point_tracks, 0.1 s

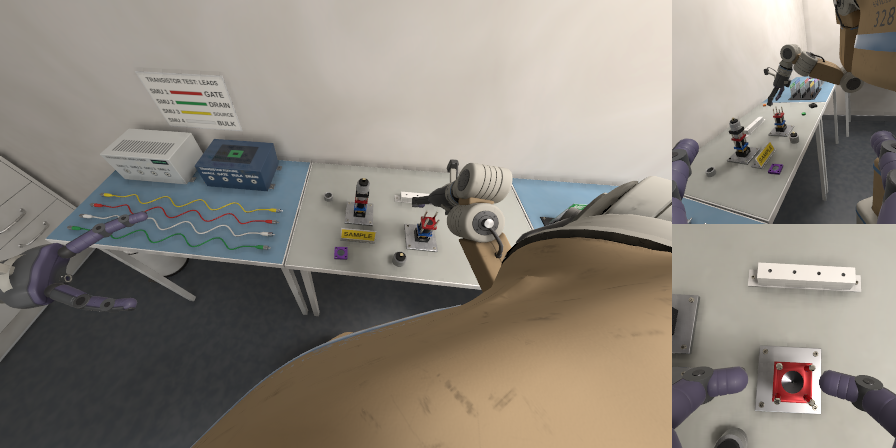R 275 -50 640, 4 10 99, 100 9 -5, 48, tips 0 -33 130, 0 32 131. L -318 51 349, 96 -19 22, 28 85 -46, 126, tips 0 75 146, 0 -74 147. Base. Camera 646, 0 -58 -81
0: (451.1, 196.3, 0.521)
1: (419.3, 204.6, 0.642)
2: (443.3, 206.5, 0.639)
3: (0.000, -0.033, 0.130)
4: (0.000, 0.032, 0.131)
10: (33.7, 274.8, 0.322)
11: (123.4, 303.2, 0.315)
12: (136.5, 216.8, 0.382)
13: (0.000, 0.075, 0.146)
14: (0.000, -0.074, 0.147)
base: (0.000, 0.000, 0.000)

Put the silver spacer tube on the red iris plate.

0: (457.3, 195.4, 0.523)
1: (424.6, 203.8, 0.644)
2: (448.7, 205.7, 0.641)
3: (0.000, -0.032, 0.130)
10: (33.5, 274.8, 0.322)
11: (123.2, 303.2, 0.316)
12: (136.3, 216.9, 0.382)
base: (0.005, 0.014, 0.000)
